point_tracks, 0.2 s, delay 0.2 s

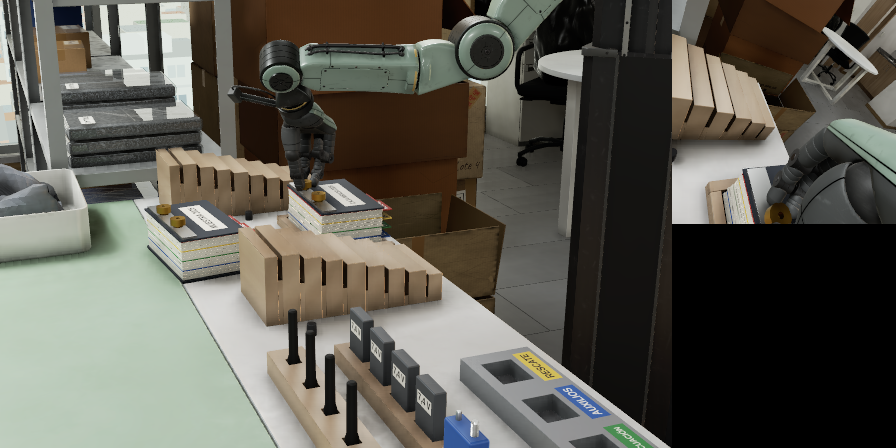R -59 -85 1795, 0 95 31, 41 -29 86, 15, tips 20 38 148, 31 72 150, 8 73 150, -13 51 68. Base. Camera 583, -1 -95 -31
0: (302.5, 114.9, 1.758)
1: (299.3, 180.0, 1.780)
2: (307.5, 175.4, 1.810)
3: (0.020, 0.038, 0.148)
4: (0.031, 0.072, 0.150)
5: (0.008, 0.073, 0.150)
6: (-0.013, 0.051, 0.068)
base: (0.000, 0.000, 0.000)

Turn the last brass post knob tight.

0: (302.4, 115.0, 1.757)
1: (300.2, 179.1, 1.786)
2: (306.6, 176.8, 1.802)
3: (0.021, 0.048, 0.145)
4: (0.030, 0.066, 0.148)
5: (0.008, 0.068, 0.148)
6: (-0.013, 0.050, 0.068)
